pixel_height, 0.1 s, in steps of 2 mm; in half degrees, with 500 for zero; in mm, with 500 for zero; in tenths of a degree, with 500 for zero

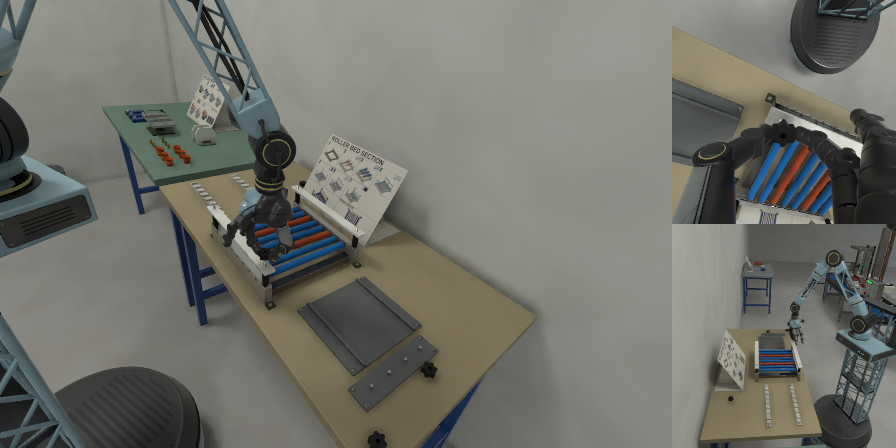R -124 498 636, -7 100 4, -87 -8 48, 24, tips 0 -26 175, 30 95 176, 0 21 178, -30 95 176. Base. Camera 1519, 6 53 84, 99 -10 0

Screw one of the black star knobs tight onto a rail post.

R264251508500500500485t500523490i500500500m500465483r500499500
